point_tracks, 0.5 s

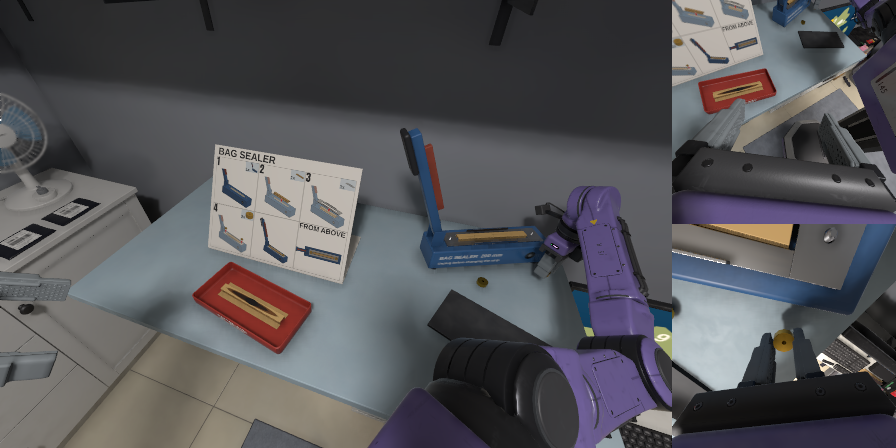R 542 117 735, 1 75 66, 89 -30 34, 25. L -315 108 310, 69 22 69, 50 54 -68, 94. Base. Camera 1451, 0 -76 -65
0: (569.9, 234.5, 0.656)
1: (539.3, 271.5, 0.727)
2: (550.6, 265.2, 0.742)
10: (-161.8, 324.5, 0.228)
11: (35.0, 368.6, 0.272)
12: (55.1, 286.1, 0.349)
base: (0.000, 0.000, 0.000)

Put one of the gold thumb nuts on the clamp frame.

0: (574.1, 191.3, 0.642)
1: (540.3, 228.8, 0.726)
2: (556.8, 232.6, 0.715)
10: (-162.5, 324.8, 0.228)
11: (34.4, 368.9, 0.272)
12: (54.6, 286.3, 0.349)
